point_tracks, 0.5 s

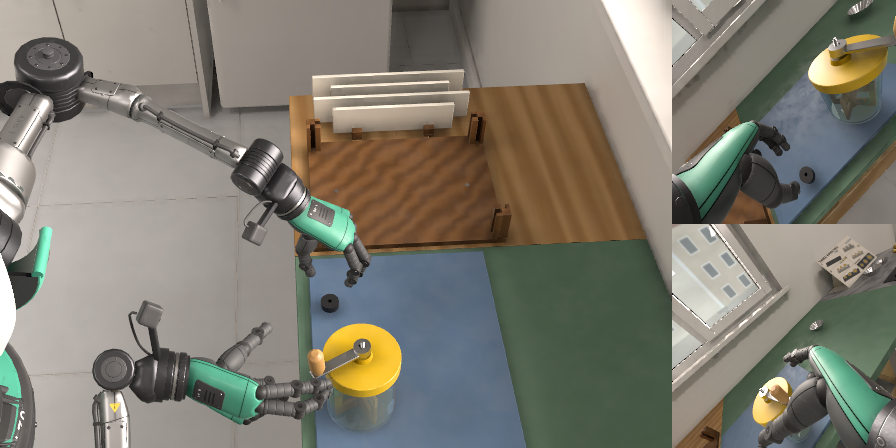R -56 174 1111, 73 -27 63, 64 58 -50, 96, tips 15 -13 123, 24 106 124, 6 107 125, -10 41 69, -22 39 64. L -9 76 1338, 1 67 74, -98 -13 13, 47, tips 15 -16 124, 24 -78 125, 6 -78 126, -10 -40 66, -22 -39 60. Base. Camera 1146, -1 -67 -74
0: (215.0, 395.5, 1.035)
1: (264.3, 329.5, 1.140)
2: (320.4, 389.0, 1.082)
3: (0.015, -0.013, 0.123)
4: (0.024, 0.106, 0.124)
5: (0.006, 0.107, 0.125)
6: (-0.010, 0.041, 0.069)
7: (-0.022, 0.039, 0.064)
10: (328.2, 219.2, 1.249)
11: (308.3, 269.1, 1.342)
12: (350.7, 274.9, 1.334)
13: (0.015, -0.016, 0.124)
14: (0.024, -0.078, 0.125)
15: (0.006, -0.078, 0.126)
16: (-0.010, -0.040, 0.066)
17: (-0.022, -0.039, 0.060)
base: (0.000, 0.000, 0.000)

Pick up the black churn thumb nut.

0: (222.4, 396.6, 1.039)
1: (274.2, 334.4, 1.140)
2: (323.1, 385.9, 1.090)
3: (0.015, 0.001, 0.124)
4: (0.024, 0.095, 0.125)
5: (0.006, 0.094, 0.125)
6: (-0.010, 0.041, 0.067)
7: (-0.021, 0.039, 0.059)
10: (327.8, 224.9, 1.260)
11: (308.2, 274.0, 1.353)
12: (350.0, 279.7, 1.344)
14: (0.024, -0.077, 0.125)
17: (-0.021, -0.039, 0.060)
